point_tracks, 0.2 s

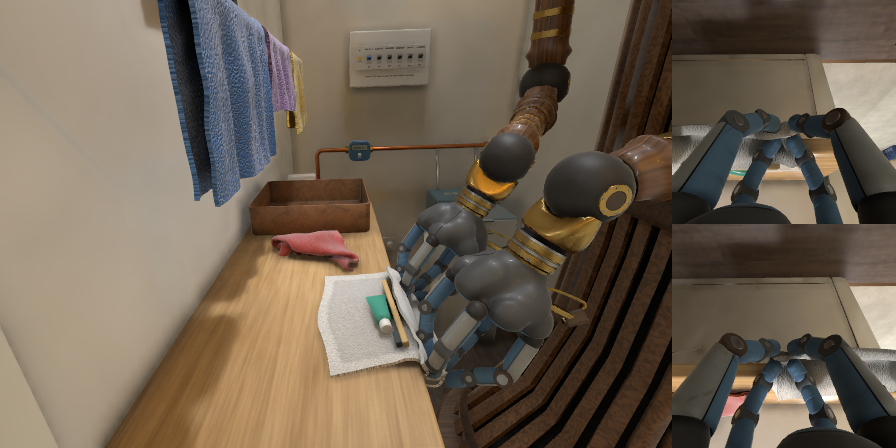R 149 121 651, -47 82 33, -63 -6 -77, 20, tips 0 -20 178, 19 0 178, 0 19 178, -19 1 177. L 147 192 468, -47 82 33, 62 57 -55, 21, tips 0 22 178, 20 0 178, 0 -19 177, -18 0 177. Base. Camera 1202, -3 -93 -36
0: (448.6, 235.7, 0.611)
1: (417.0, 285.0, 0.666)
2: (407.5, 286.8, 0.635)
3: (0.000, -0.020, 0.178)
4: (0.019, 0.000, 0.178)
5: (0.000, 0.019, 0.178)
6: (-0.019, 0.001, 0.177)
10: (495.0, 296.8, 0.429)
11: (453.0, 373.8, 0.456)
12: (429.7, 350.3, 0.479)
13: (0.000, 0.022, 0.178)
14: (0.020, 0.000, 0.178)
15: (0.000, -0.019, 0.177)
16: (-0.018, 0.000, 0.177)
base: (0.000, 0.000, 0.000)

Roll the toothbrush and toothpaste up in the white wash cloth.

0: (450.7, 236.5, 0.611)
1: (420.4, 285.5, 0.671)
2: (407.8, 287.9, 0.630)
3: (0.000, -0.026, 0.179)
4: (0.026, 0.000, 0.179)
5: (0.000, 0.027, 0.179)
6: (-0.026, -0.001, 0.179)
10: (496.6, 298.1, 0.430)
11: (459.5, 379.6, 0.453)
12: (427.1, 347.0, 0.484)
13: (0.000, 0.028, 0.179)
14: (0.027, 0.000, 0.179)
15: (0.000, -0.029, 0.179)
16: (-0.029, 0.000, 0.180)
